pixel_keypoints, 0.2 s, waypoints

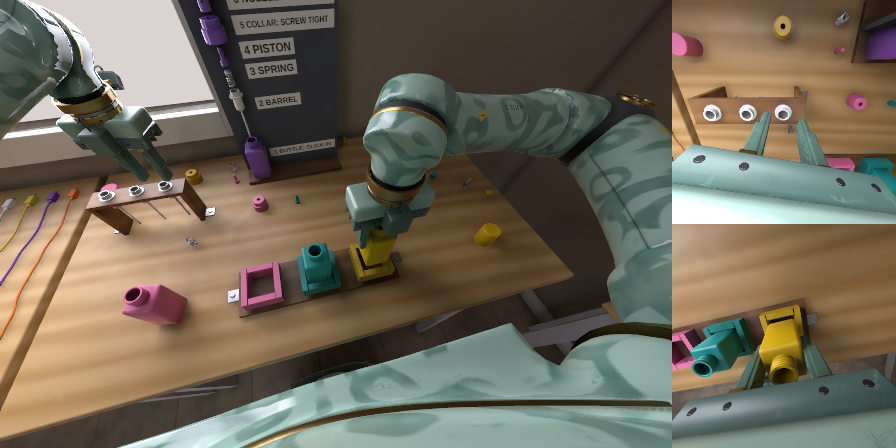R 72 24 394, 0 57 82, 97 -20 14, 45. L -356 -98 438, 0 57 82, 100 -1 1, 36. Base. Camera 445, 0 -57 -82

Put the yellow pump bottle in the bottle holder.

R551451516524525514553516510 L265335500 B500500500
